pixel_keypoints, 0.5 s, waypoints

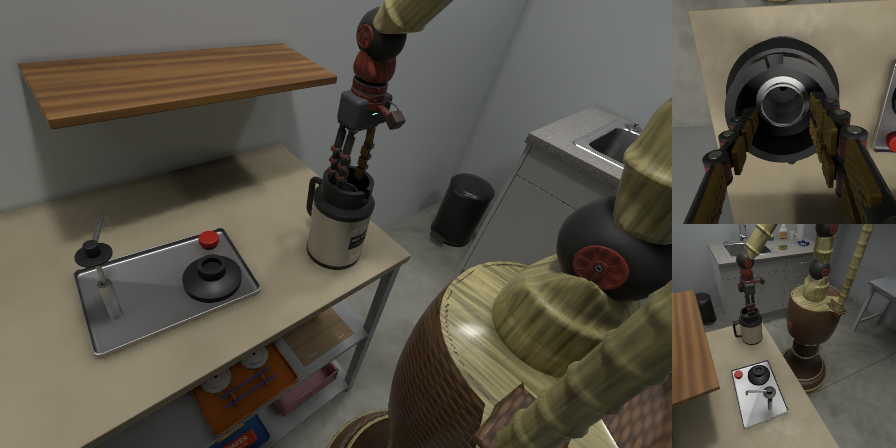R 29 -108 802, -17 73 66, -76 33 -56, 51. Base. Camera 1454, 16 -74 -65

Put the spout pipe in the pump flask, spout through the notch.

R501347404491406434475433420 B500500500
